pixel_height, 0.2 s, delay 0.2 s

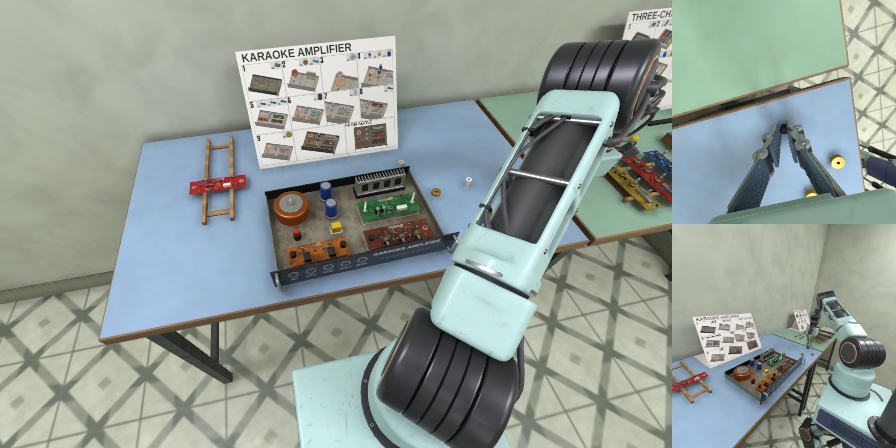R 548 616 526, 0 100 0, 20 0 -98, 13. Base. Camera 644, 0 81 59, 100 0 0

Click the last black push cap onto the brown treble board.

R523199050500500500487
